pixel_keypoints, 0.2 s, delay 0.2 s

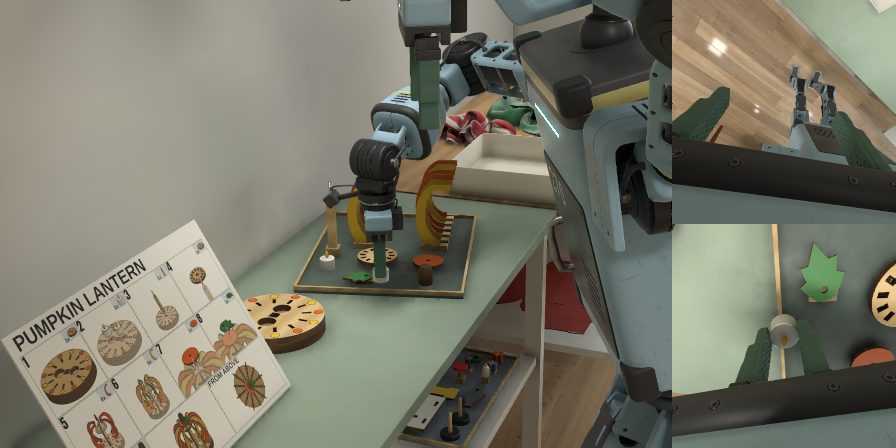R 82 80 1872, 6 93 36, 1 -36 93, 29. L 96 -132 1102, 4 93 36, 0 -36 93, 110. Base. Camera 812, -5 -93 -36

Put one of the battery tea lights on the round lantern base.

R492476462496573470496566457 L584154500581299500591343500 B500500500
